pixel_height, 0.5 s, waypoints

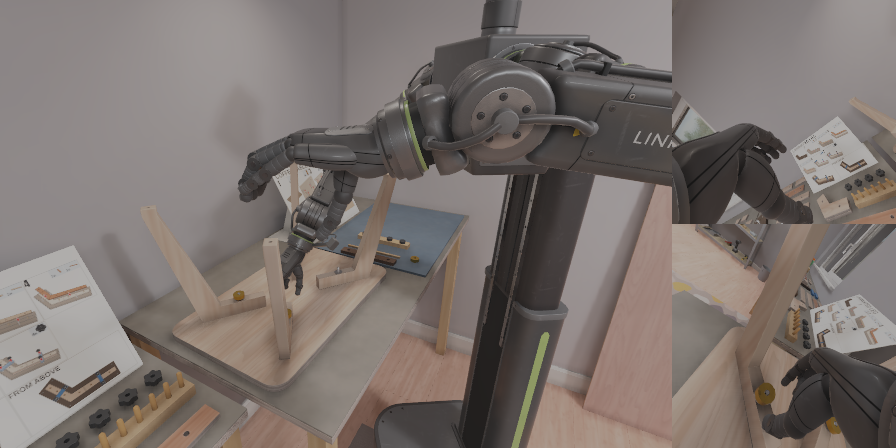R -119 497 729, 1 100 0, -73 1 -68, 25, tips 13 14 105, 12 66 105, 6 37 62, -8 34 55, -18 33 50. L -47 127 339, -51 85 12, 83 52 -20, 67, tips 12 1 105, 17 -79 106, 3 -79 105, -11 -79 102, -23 -80 90. Base. Camera 605, 0 39 92, 100 1 0

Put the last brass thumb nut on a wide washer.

R321257112497449492501t500500500i500500500m500500500r500500500l500500500 L290207478500500500501t500500500i500500500r500500500l500500500 B500500500
